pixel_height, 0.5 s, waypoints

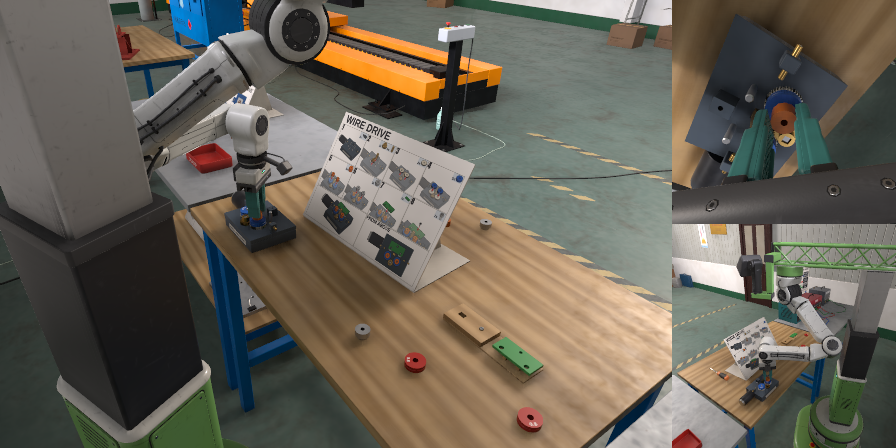R -194 608 1059, 0 100 1, -26 1 -97, 23. Base. Camera 695, 0 52 85, 100 0 0

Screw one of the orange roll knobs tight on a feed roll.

R256210082499584500477 B500500500
